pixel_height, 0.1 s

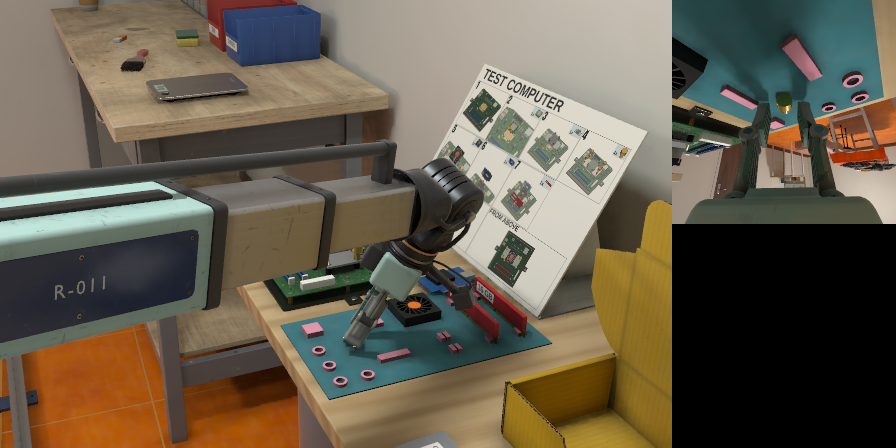R 29 597 967, -45 88 11, -23 0 -97, 31. Base. Camera 628, 0 42 91, 100 1 0

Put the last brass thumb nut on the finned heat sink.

R359332021500501500500 B500500500
